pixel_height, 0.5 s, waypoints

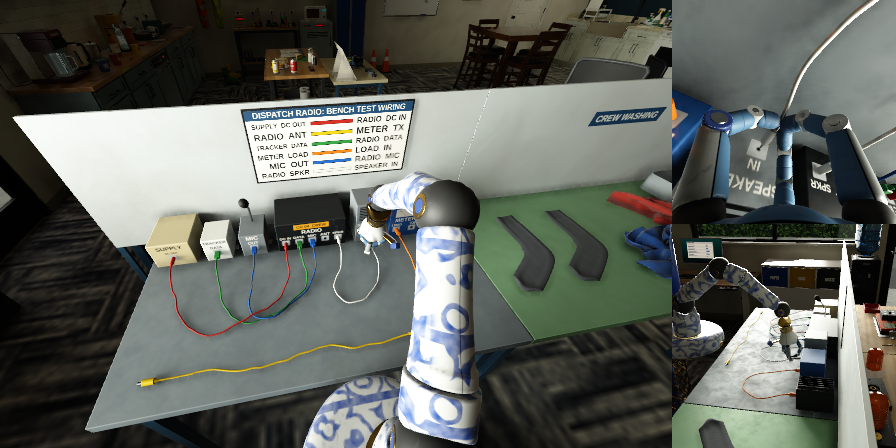R 117 690 646, -3 98 19, -98 0 -18, 2, tips 0 -14 134, 2 2 134, -9 6 132. Base. Head -10 42. Camera 721, 0 67 74, 100 0 0

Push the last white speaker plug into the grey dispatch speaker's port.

R368244029500500501498t500506496i494495494m505497497 B500500500
